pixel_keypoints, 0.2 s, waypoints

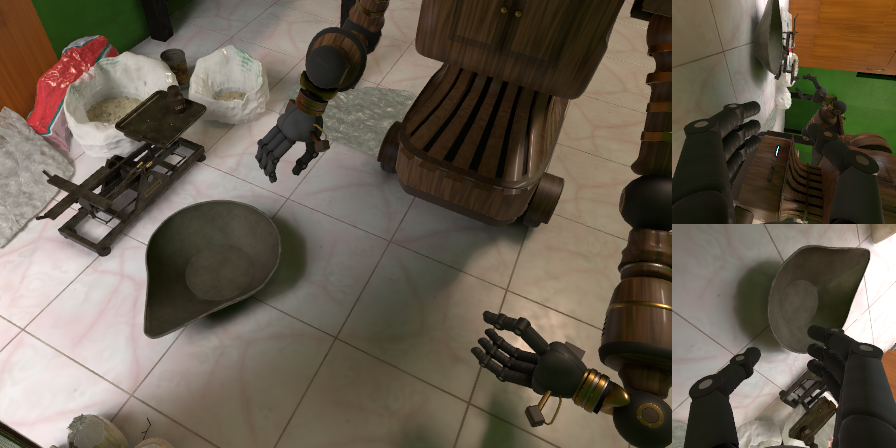R -110 -117 1015, -40 74 55, -75 8 -66, 54, tips 0 -37 145, 23 35 147, 0 35 147, -23 35 147. L 254 179 794, -75 -40 53, -10 -72 -69, 55, tips 0 37 145, 23 -35 146, 0 -35 146, -23 -35 146. Camera 967, 4 -63 -77

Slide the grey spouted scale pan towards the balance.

R467355516460426513434426518t500500500i500501500m500501500r500501500 L719730521651651522647686517t500500500i500500500m500500500r500500500
